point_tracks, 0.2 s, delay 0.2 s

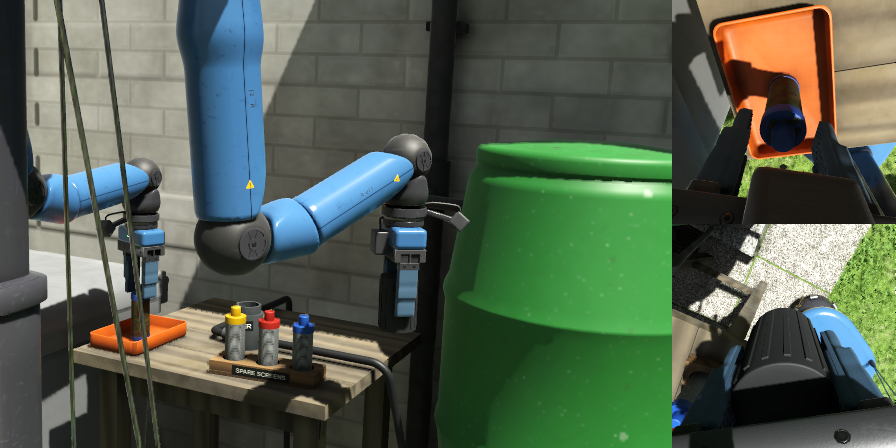R 96 122 1222, -4 99 16, 21 16 -96, 59. L -387 128 1562, -5 99 16, 71 14 -69, 52. Base. Camera 1297, 4 -99 -16
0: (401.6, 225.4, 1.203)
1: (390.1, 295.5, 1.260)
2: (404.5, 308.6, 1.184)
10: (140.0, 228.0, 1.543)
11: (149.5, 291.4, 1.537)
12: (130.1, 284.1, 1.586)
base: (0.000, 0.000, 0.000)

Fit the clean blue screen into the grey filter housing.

0: (401.6, 225.3, 1.203)
1: (391.0, 296.1, 1.255)
2: (403.6, 307.6, 1.189)
10: (158.2, 201.4, 1.511)
11: (167.8, 266.1, 1.505)
12: (147.5, 259.5, 1.555)
